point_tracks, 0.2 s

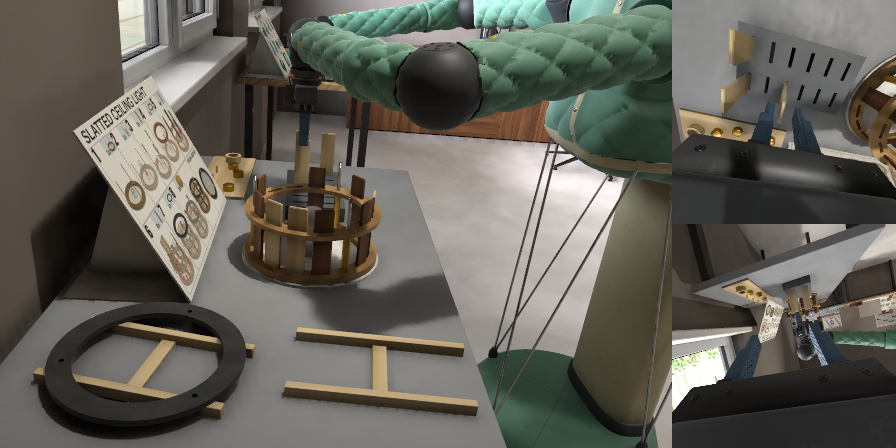R -64 -452 1704, -12 75 -65, 99 10 -6, 66. L -71 -190 1294, -7 91 40, 6 41 -91, 25. Camera 1259, 8 -91 -41
0: (318.4, 45.0, 1.782)
1: (298.2, 66.4, 1.706)
2: (327.6, 69.0, 1.701)
10: (305.3, 82.3, 1.246)
11: (302.8, 139.9, 1.274)
12: (302.6, 134.4, 1.315)

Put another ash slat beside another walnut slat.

0: (318.3, 45.1, 1.782)
1: (298.2, 66.5, 1.706)
2: (327.6, 69.0, 1.701)
10: (305.0, 89.2, 1.252)
11: (302.5, 146.4, 1.280)
12: (302.3, 140.7, 1.321)
